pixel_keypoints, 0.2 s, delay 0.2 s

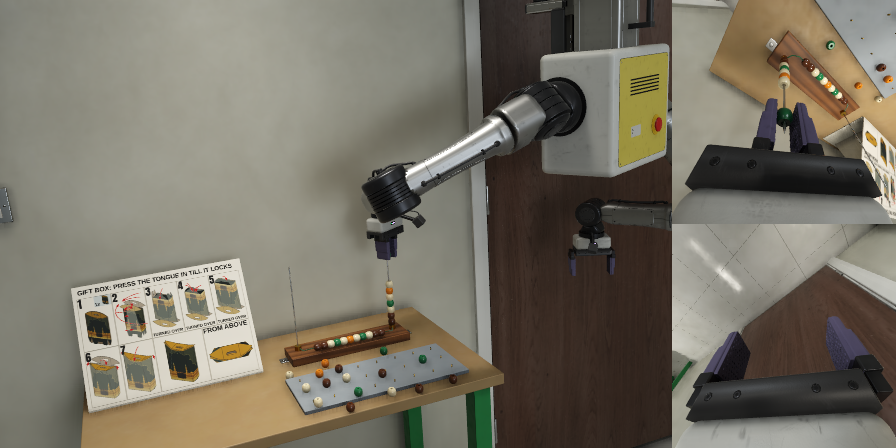R 748 133 1911, 9 97 24, -99 5 16, 94. L 136 79 1743, 9 97 24, -65 24 -72, 19. Base. Camera 1503, -9 -97 -24

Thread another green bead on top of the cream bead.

R752507500 L546477500543546497556538503 B500500500
